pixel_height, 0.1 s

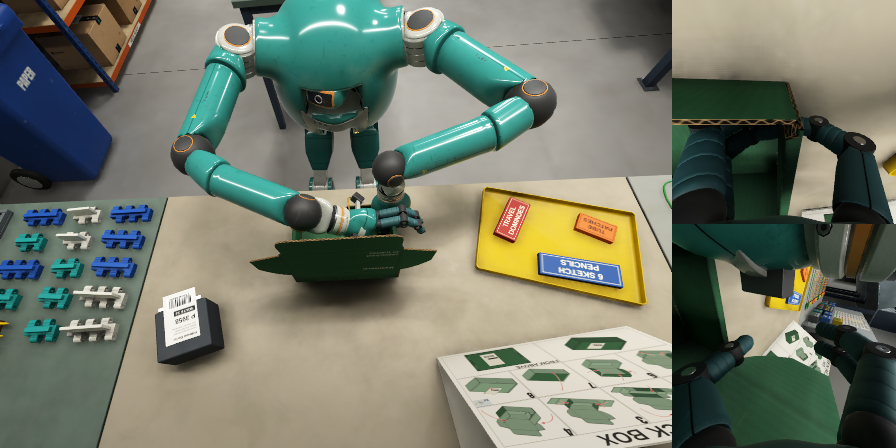R 101 641 292, 90 42 -6, 43 -89 18, 67, tips 0 -42 142, 12 41 143, -12 41 143. L 80 767 377, 7 99 -7, 100 -7 2, 4, tips 0 11 128, 12 -11 129, -12 -11 130. Base. Camera 785, -8 89 45, 100 9 0

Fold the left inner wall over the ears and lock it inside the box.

R407237134500500500499t500500500i500500500m500501500 L391227017500500499496t500491494i500508497m500511494
